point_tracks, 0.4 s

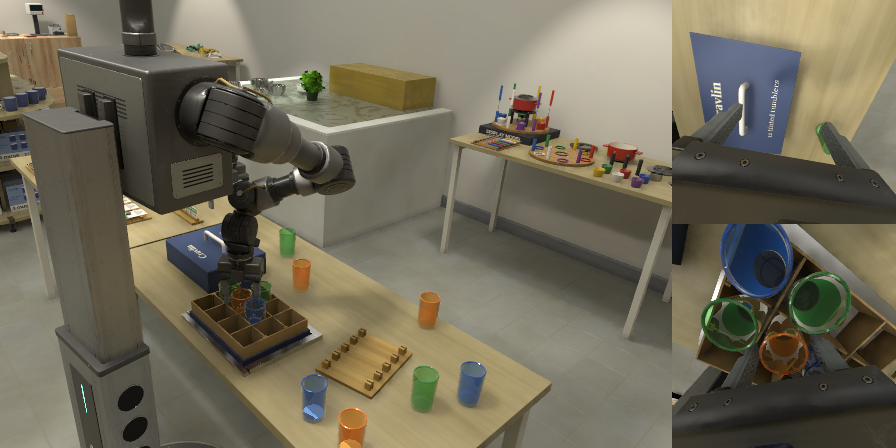R -251 201 1418, -5 91 41, 100 7 -3, 70. L -349 -75 1724, -4 91 41, 79 -22 57, 110. Base. Camera 1654, 4 -91 -41
0: (239.7, 258.6, 1.369)
1: (224.1, 297.2, 1.419)
2: (257.5, 299.6, 1.416)
10: (225.9, 164.6, 1.675)
11: (245.2, 196.1, 1.762)
12: (208.9, 204.1, 1.687)
base: (0.000, 0.000, 0.000)

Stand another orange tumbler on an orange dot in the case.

0: (240.3, 248.0, 1.357)
1: (224.6, 287.3, 1.407)
2: (258.3, 289.7, 1.405)
10: (225.9, 164.6, 1.675)
11: (245.2, 196.0, 1.761)
12: (208.9, 204.0, 1.687)
